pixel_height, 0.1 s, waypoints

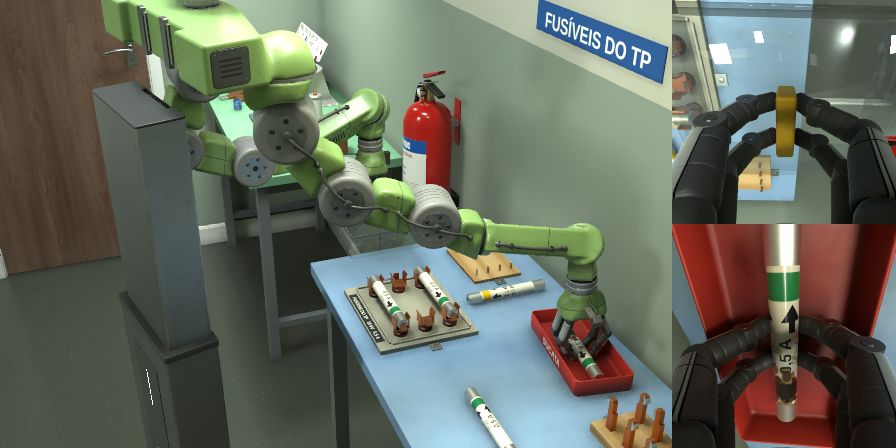R 474 1008 1346, 9 100 1, -99 10 -12, 20, tips 18 -17 145, 18 19 146, -18 19 146, -18 -17 146. L 58 870 1772, 0 100 0, -29 0 96, 8, tips 18 13 145, 18 -11 145, -18 -11 145, -18 14 145. Base. Camera 1029, -2 46 89, 100 3 0

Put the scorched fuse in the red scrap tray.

R579347022500500500502t500498500i500502500m500502500r500499500 L370203160500499500492t500460471i500551452m500551452r500448454 B500500500
